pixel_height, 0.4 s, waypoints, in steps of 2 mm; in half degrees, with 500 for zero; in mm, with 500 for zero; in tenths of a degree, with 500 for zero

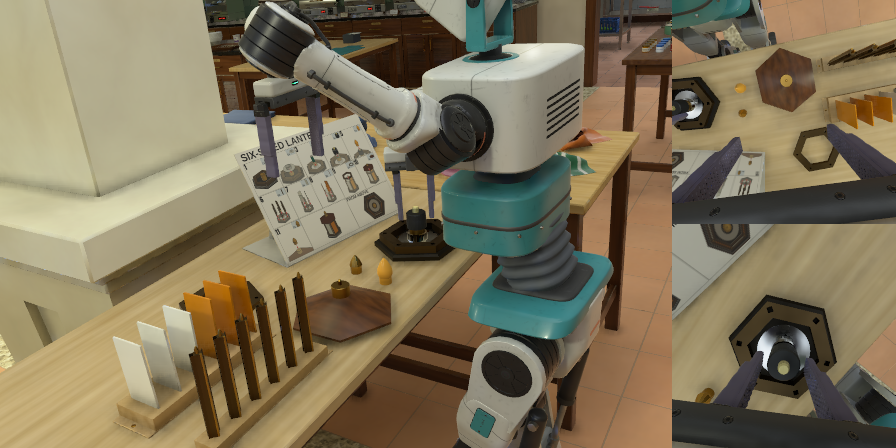R 128 595 1456, 0 100 0, 100 0 -8, 62. L -119 362 1223, 0 100 0, -60 0 -80, 128. Base. Camera 1502, -4 38 92, 99 11 0

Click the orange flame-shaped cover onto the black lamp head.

R418185484500500500500 L295159570 B500500500
